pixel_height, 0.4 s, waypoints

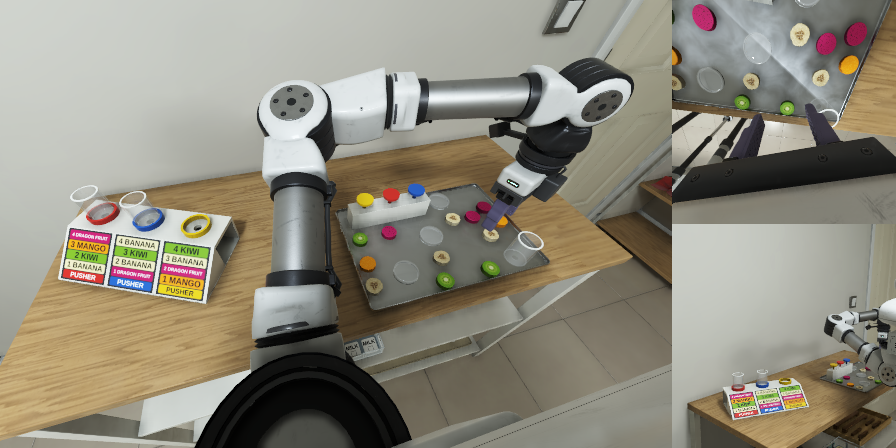R 309 365 340, -1 100 0, 80 1 59, 58. Base. Head -15 49. Camera 505, 0 75 66, 100 0 0

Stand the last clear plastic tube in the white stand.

R537232093500500498500
